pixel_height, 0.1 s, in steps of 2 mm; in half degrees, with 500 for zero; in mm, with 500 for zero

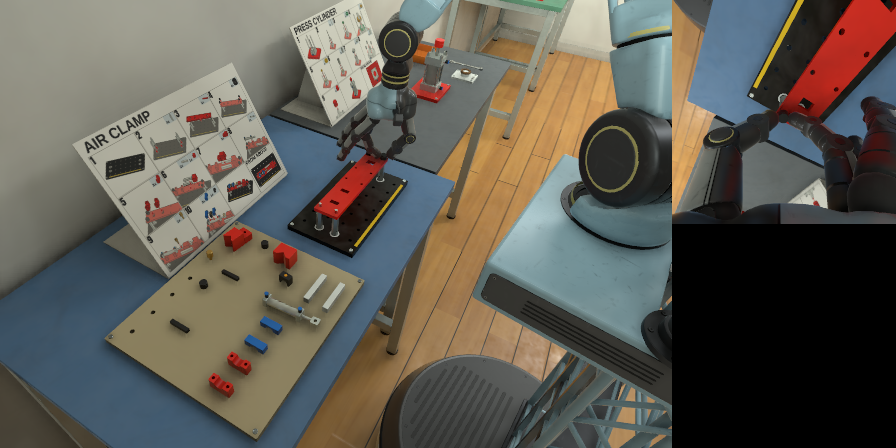R 150 597 909, 0 100 0, -100 0 0, 11, tips 0 -19 176, 30 106 170, 0 16 178, -30 106 170. Camera 1547, 3 68 73, 100 -5 0

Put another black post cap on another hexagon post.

R383150475500500500501t500499500i500500500m500500499r500500500
